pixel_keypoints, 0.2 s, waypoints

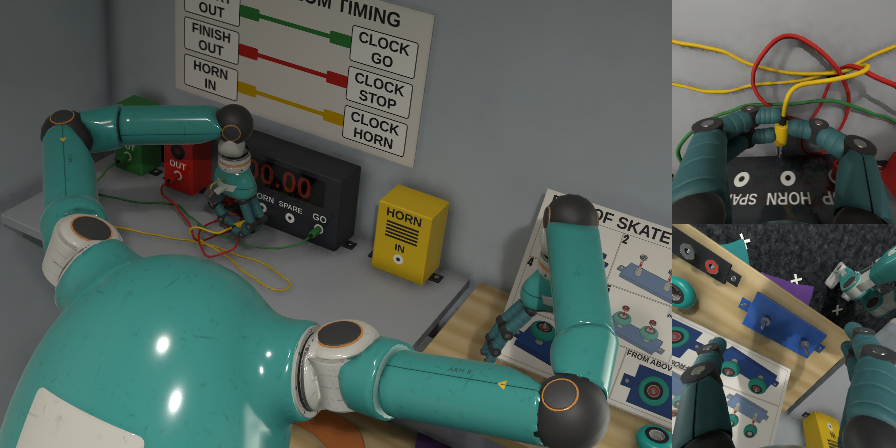R 301 193 1465, -9 85 52, -99 -3 -12, 126, tips 0 -75 146, 12 74 147, -12 74 147. L -194 12 1897, -4 82 57, -80 -36 47, 5, tips 0 11 128, 12 -9 130, -12 -14 129. Base. Camera 1051, 8 -85 -52

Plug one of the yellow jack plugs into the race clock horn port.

R715593500 L404427507405495513413500515t500485491i500513492m500512494 B500500500
